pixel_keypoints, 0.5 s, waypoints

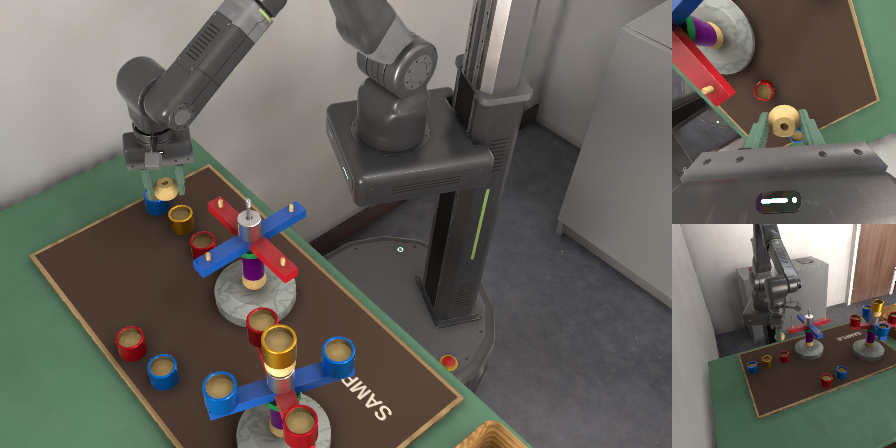R -302 -62 1366, -3 69 73, -97 14 -18, 42. Base. Camera 1147, 2 -69 -73

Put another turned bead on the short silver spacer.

R400344387420425398390440391 B500500500
